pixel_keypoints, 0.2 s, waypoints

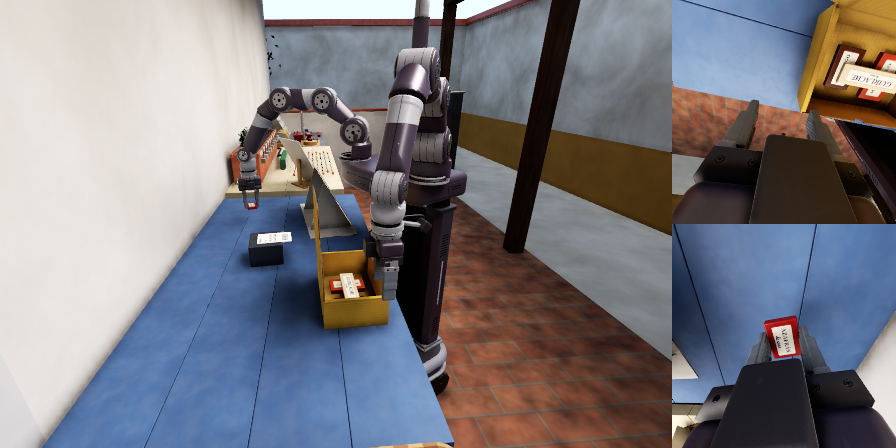R -373 -87 1485, 0 92 39, -94 13 -32, 41. L 107 135 751, 1 92 39, -12 -39 91, 69. Base. Camera 1344, -1 -92 -39

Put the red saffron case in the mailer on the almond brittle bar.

R415427466423467466411469468 L549516500 B500500500
